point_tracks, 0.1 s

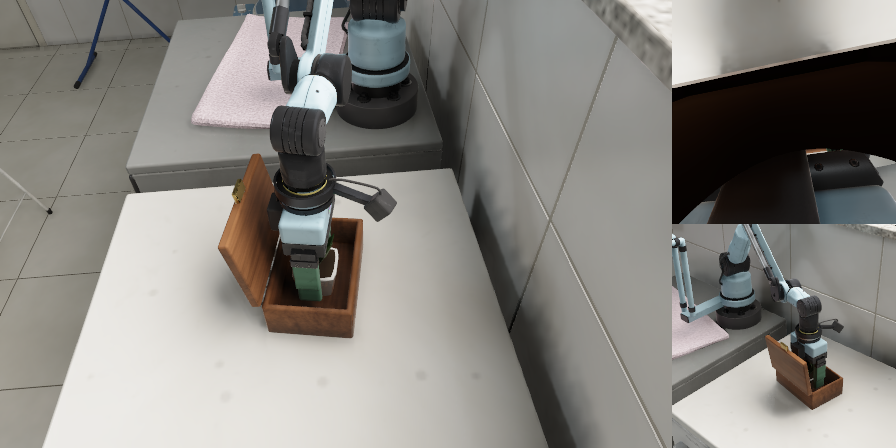R -27 54 663, 5 69 72, 12 -72 68, 78. Camera 555, -5 -69 -72
0: (306.2, 197.5, 0.577)
1: (308.6, 294.3, 0.630)
2: (319.9, 236.2, 0.697)

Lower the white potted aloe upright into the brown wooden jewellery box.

0: (305.3, 189.0, 0.567)
1: (307.6, 288.0, 0.620)
2: (319.3, 229.8, 0.687)
